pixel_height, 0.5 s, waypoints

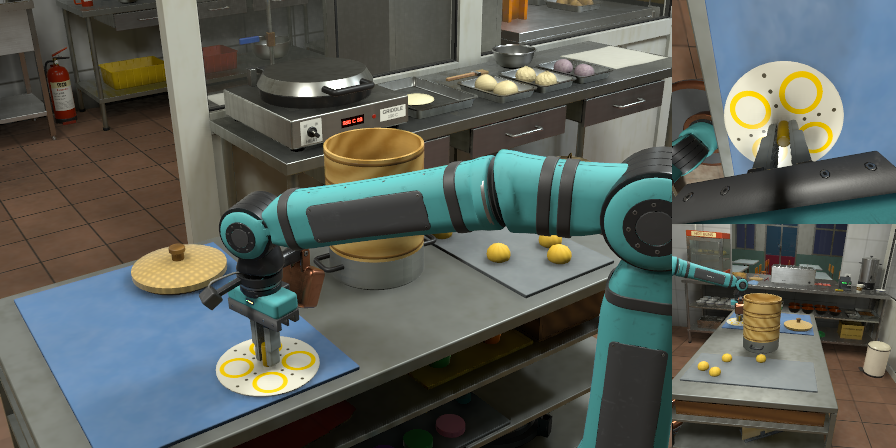R -138 706 1062, 0 100 0, -73 0 68, 15. Base. Camera 736, -2 42 91, 100 4 0

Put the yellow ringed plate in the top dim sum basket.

R272300113500500500485 B501500500
